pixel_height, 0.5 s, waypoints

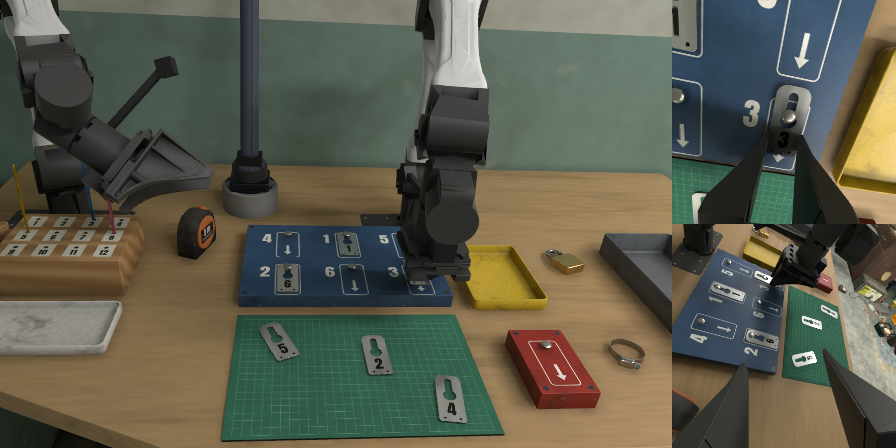R -157 303 668, 84 53 -12, 24 -56 -79, 75. L 145 445 679, -1 100 7, 100 0 7, 29. Camera 478, 3 48 88, 100 -5 0

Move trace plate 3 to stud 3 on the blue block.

R202174175 L418267033496500501495
